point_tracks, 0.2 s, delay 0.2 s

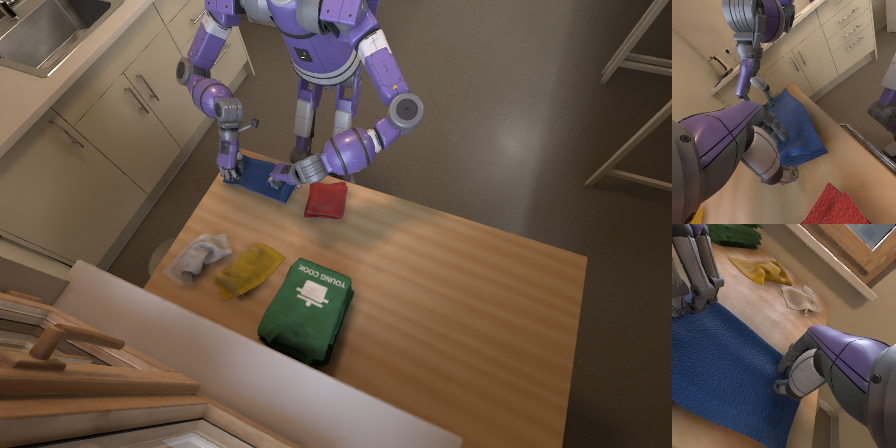R -336 -176 1204, 8 43 90, -31 87 -39, 12, tips 15 33 124, 21 60 125, 4 60 125, -13 61 122. L -157 -133 1154, -4 39 92, 90 41 -14, 44, tips 15 -17 124, 21 -76 125, 4 -76 125, -12 -77 122. Base. Camera 1816, -8 -44 -90
0: (226.1, 151.1, 1.097)
1: (240.7, 168.8, 1.211)
2: (236.8, 176.2, 1.198)
3: (0.015, 0.033, 0.124)
4: (0.021, 0.060, 0.125)
5: (0.004, 0.060, 0.125)
6: (-0.013, 0.061, 0.122)
10: (284.3, 163.5, 1.044)
11: (296.3, 186.9, 1.150)
12: (279.6, 179.3, 1.159)
13: (0.015, -0.017, 0.124)
14: (0.021, -0.076, 0.125)
15: (0.004, -0.076, 0.125)
16: (-0.012, -0.077, 0.122)
base: (0.000, 0.000, 0.000)

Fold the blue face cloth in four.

0: (226.1, 151.4, 1.098)
1: (240.8, 168.8, 1.212)
2: (236.8, 176.5, 1.199)
3: (0.016, 0.033, 0.124)
4: (0.022, 0.061, 0.125)
5: (0.005, 0.060, 0.125)
10: (283.9, 164.5, 1.052)
11: (295.9, 187.7, 1.158)
12: (279.1, 180.0, 1.167)
